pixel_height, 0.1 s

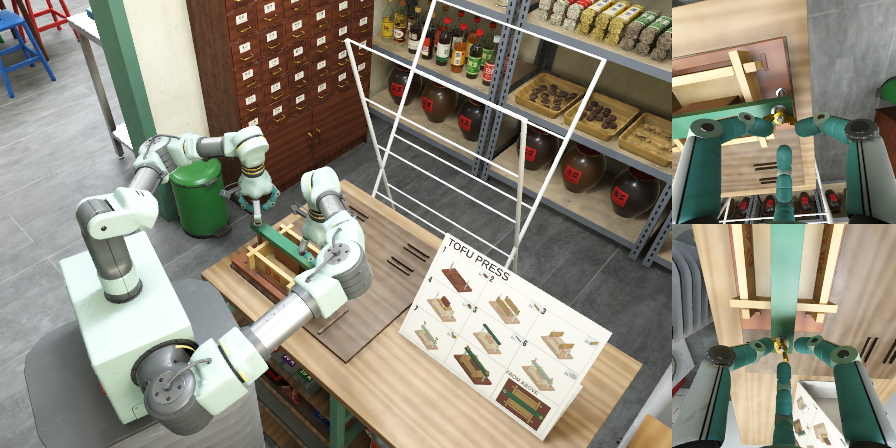R -30 1073 991, 0 100 0, 94 0 33, 28, tips 0 -22 147, 19 11 147, -19 11 146. L -210 1086 1170, 0 100 0, -92 0 40, 28, tips 0 22 133, 19 -11 133, -19 -11 132. Base. Camera 1243, 0 69 72, 100 -1 0

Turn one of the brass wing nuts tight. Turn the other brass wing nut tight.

R321257166500431500501t500500500i500500500m500500500 L258213153500430500501t500501500i500500500m499499500 B500500500
